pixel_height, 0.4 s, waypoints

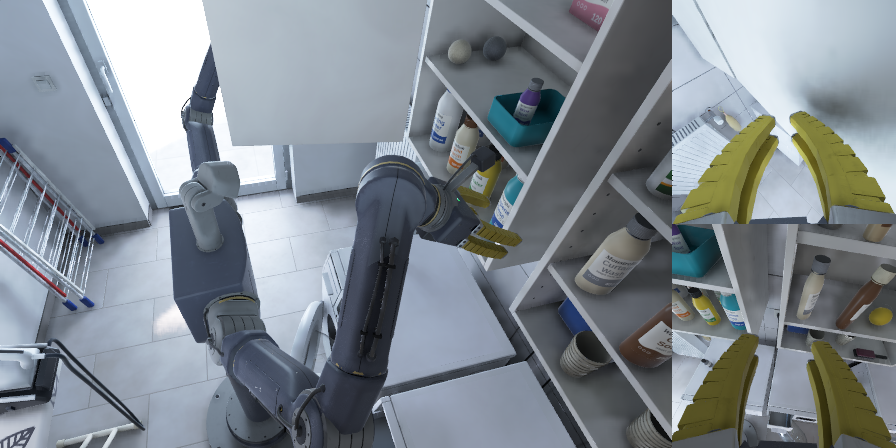R 268 498 447, 80 54 27, 32 0 -95, 65. L -170 698 1216, 74 48 -47, -53 0 -85, 17. Camera 1343, 1 74 67, 100 -2 0

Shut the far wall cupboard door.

R492225845501501499499 L277095645500499500499
